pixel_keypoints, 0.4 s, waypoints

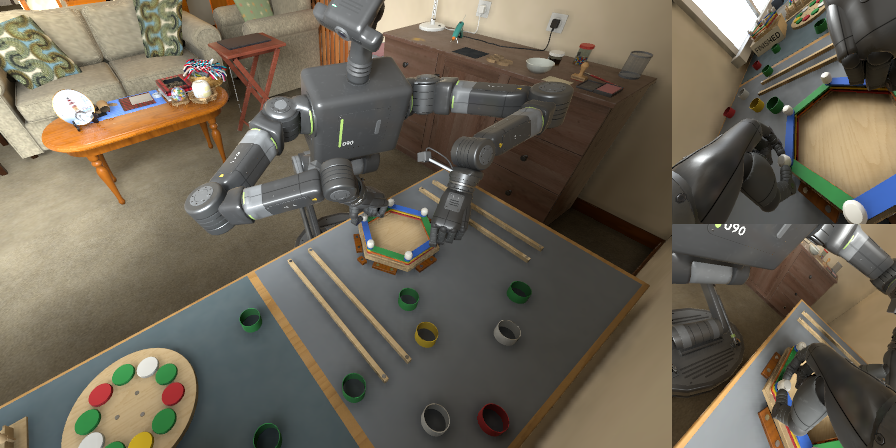R 77 -11 853, 3 71 70, 74 -49 46, 6, tips 18 32 107, 18 60 108, 7 45 62, -10 43 56, -22 42 51. L 249 41 795, 3 71 71, 46 -64 62, 6, tips 18 -32 106, 18 -60 108, 6 -45 63, -10 -43 56, -22 -42 51. Base. Camera 637, -3 -71 -70

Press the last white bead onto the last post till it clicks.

R529442506525497507530493503t500504497i501493497m500499501r500500500l500500500 L608472506599522503597529509t500496497i501506497m500500500r500500500l500500500 B500500500
